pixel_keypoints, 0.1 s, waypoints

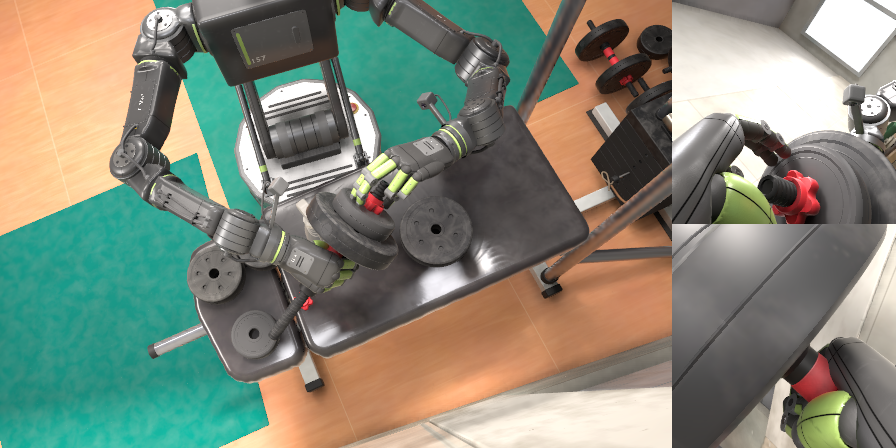R 32 69 989, 65 8 76, 63 50 -59, 0, tips 12 60 113, 21 40 69, 5 38 68, -9 32 66, -18 30 63. L 64 -42 894, -56 76 33, 60 9 80, 70, tips 16 -5 124, 24 -89 125, 6 -90 125, -10 -40 64, -22 -40 58. Base. Camera 1268, -10 -31 -95

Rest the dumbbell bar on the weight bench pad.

R470551493512548493519558493t500528479i501501491m501501491r500501496l503502494 L581372499550463497523454501t499500500i500500500m500501500r500500501l501500501 B499500499
